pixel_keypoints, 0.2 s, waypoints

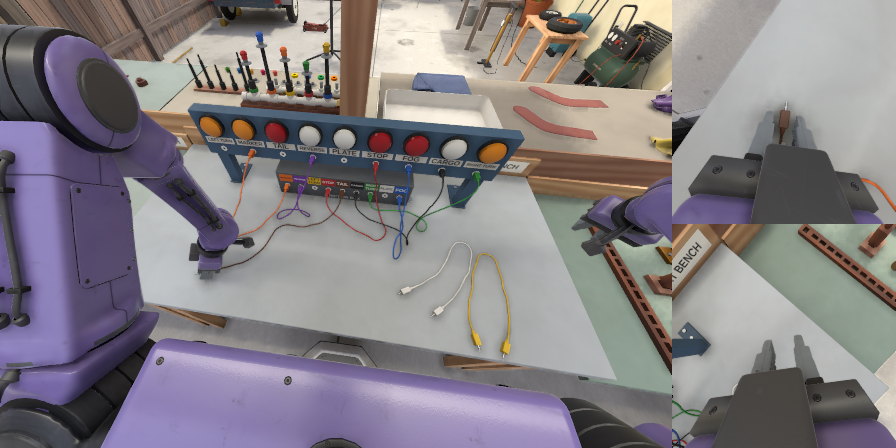R 592 13 522, 37 20 91, 68 61 -41, 29. L -371 130 641, -50 58 64, -24 -81 54, 29. Base. Head 7 56. Camera 624, 0 -56 -83

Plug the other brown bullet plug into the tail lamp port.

R794490501 L376534500371562488370571513 B500500500
